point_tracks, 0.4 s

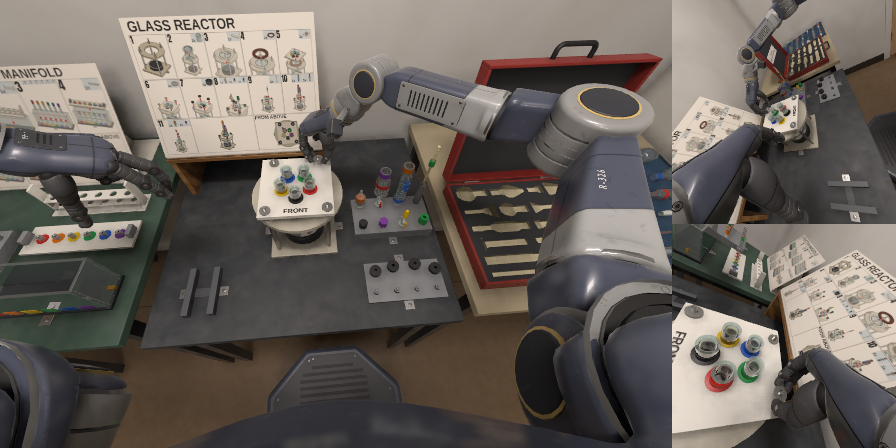R -43 -163 635, 0 54 84, -91 -36 23, 15, tips 16 31 124, 24 62 126, 6 61 126, -10 43 56, -22 42 50. L -322 -29 401, 0 54 84, -86 43 -27, 96, tips 15 11 123, 24 -105 124, 6 -105 125, -10 -40 66, -22 -39 59. Base. Camera 617, 0 -54 -84
0: (313.8, 112.0, 0.534)
1: (323.7, 158.3, 0.631)
2: (310.8, 154.0, 0.639)
3: (0.016, 0.031, 0.124)
4: (0.024, 0.062, 0.126)
5: (0.006, 0.061, 0.126)
6: (-0.010, 0.043, 0.056)
7: (-0.022, 0.042, 0.050)
10: (54.4, 141.7, 0.300)
11: (83.1, 220.2, 0.385)
12: (164.6, 189.1, 0.417)
13: (0.015, 0.011, 0.123)
14: (0.024, -0.105, 0.124)
15: (0.006, -0.105, 0.125)
16: (-0.010, -0.040, 0.066)
17: (-0.022, -0.039, 0.059)
base: (0.000, 0.000, 0.000)

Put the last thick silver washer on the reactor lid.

0: (313.8, 112.1, 0.534)
1: (323.6, 158.4, 0.631)
2: (310.9, 154.1, 0.639)
3: (0.016, 0.030, 0.124)
4: (0.024, 0.063, 0.126)
5: (0.006, 0.062, 0.126)
6: (-0.010, 0.042, 0.056)
7: (-0.021, 0.042, 0.051)
10: (54.5, 141.7, 0.300)
11: (83.2, 220.2, 0.385)
12: (164.7, 189.1, 0.417)
14: (0.024, -0.105, 0.125)
16: (-0.010, -0.040, 0.065)
17: (-0.021, -0.039, 0.059)
